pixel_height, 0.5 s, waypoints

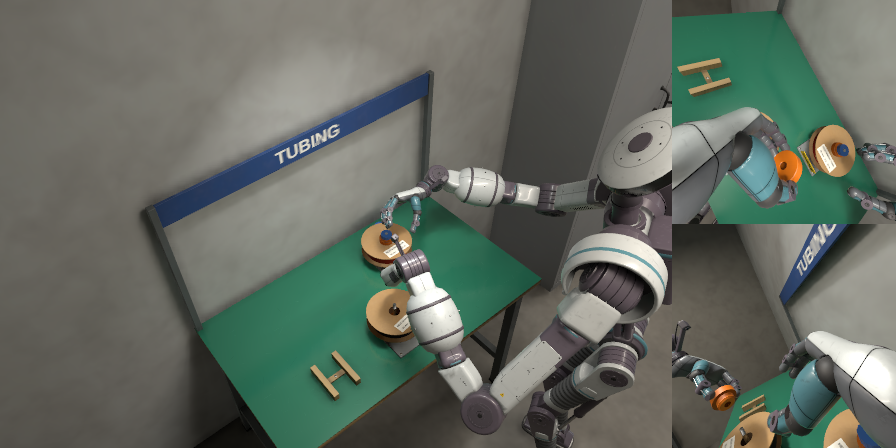R 135 1470 1460, -20 44 -88, -94 -32 5, 69, tips 21 13 153, 34 102 154, 9 103 154. L 127 1467 1268, 38 53 76, 71 -70 12, 47, tips 21 -24 153, 34 -92 154, 8 -90 154. Base. Camera 1746, -5 70 71, 100 7 0

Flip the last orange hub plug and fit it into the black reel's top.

R394214257545498501501t500500500i500500500m500500500 L400268268475520529485t502481496i499512498m500510498 B500500500
